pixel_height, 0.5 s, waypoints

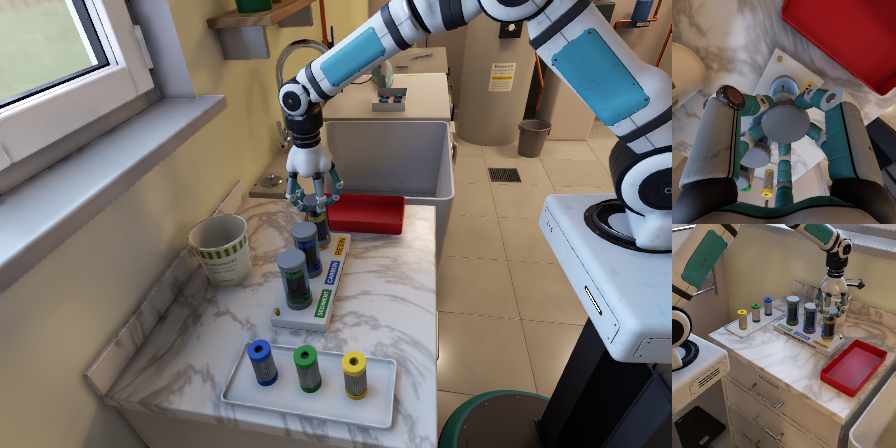R -89 485 763, 0 100 0, 83 0 -56, 50, tips 0 -33 145, 33 -11 146, 21 27 146, -18 27 145, -30 -9 145. Base. Camera 650, -5 59 81, 100 8 0

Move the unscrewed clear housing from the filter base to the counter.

R312184210500548500485t500531483i459514473m473464472r527467471l539512473 B500500500
